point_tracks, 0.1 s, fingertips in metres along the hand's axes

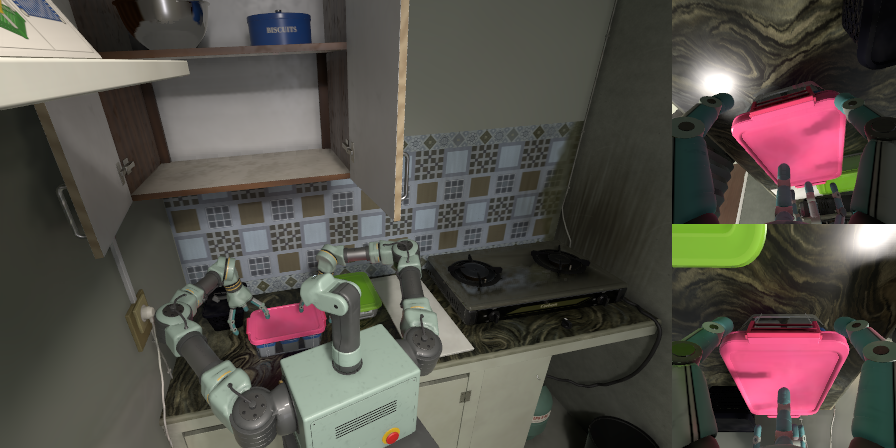R -66 335 1363, -16 91 38, -29 33 -90, 123, tips 0 -70 146, 60 35 147, -60 35 147. L -326 356 1309, 24 85 46, -43 -33 84, 124, tips 0 70 147, 60 -35 147, -61 -35 147. Base. Camera 1864, -4 -90 -43
0: (322.9, 282.6, 1.317)
1: (324.2, 298.8, 1.427)
2: (311.9, 318.8, 1.298)
3 thumb: (0.000, -0.070, 0.146)
4 index: (0.060, 0.035, 0.147)
5 middle: (-0.060, 0.035, 0.147)
10: (236.8, 293.1, 1.254)
11: (244.7, 307.2, 1.369)
12: (253.0, 328.5, 1.248)
13 thumb: (0.000, 0.070, 0.147)
14 index: (0.060, -0.035, 0.147)
15 middle: (-0.061, -0.035, 0.147)
base: (0.000, 0.000, 0.000)

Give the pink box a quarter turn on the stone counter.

0: (322.4, 283.8, 1.318)
1: (323.7, 299.8, 1.429)
2: (311.3, 320.0, 1.300)
3 thumb: (0.000, -0.069, 0.146)
4 index: (0.061, 0.035, 0.147)
5 middle: (-0.061, 0.035, 0.146)
10: (237.3, 293.4, 1.256)
11: (255.1, 304.5, 1.373)
12: (242.7, 332.2, 1.248)
14 index: (0.060, -0.035, 0.146)
